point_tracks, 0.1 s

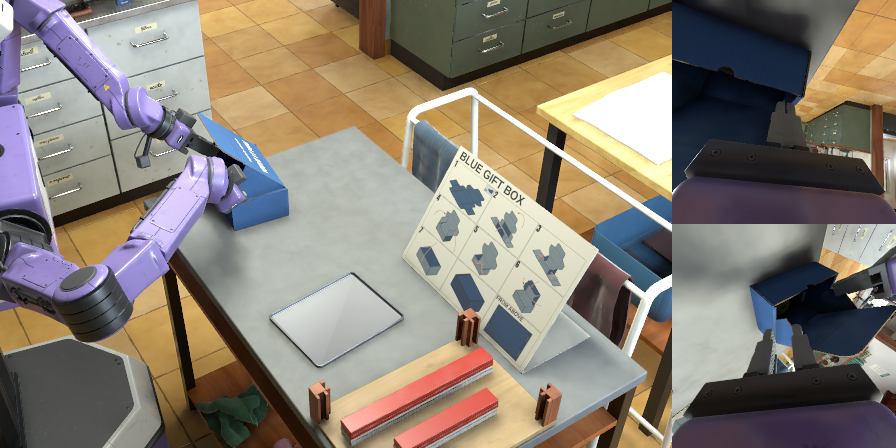R -201 -68 1686, 13 5 99, -55 -83 11, 25. L -270 -159 1848, 66 35 67, -49 -49 73, 1. Base. Camera 1140, -1 -77 -63
0: (216.4, 183.0, 1.567)
1: (238.9, 198.1, 1.684)
2: (226.9, 179.4, 1.689)
10: (166.2, 126.0, 1.768)
11: (208.1, 147.3, 1.856)
12: (211.9, 151.5, 1.841)
base: (0.000, 0.000, 0.000)

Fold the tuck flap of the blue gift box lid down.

0: (231.6, 184.4, 1.558)
1: (239.8, 196.0, 1.678)
2: (231.8, 174.7, 1.676)
10: (166.1, 126.2, 1.768)
11: (208.3, 147.4, 1.856)
12: (211.9, 151.4, 1.841)
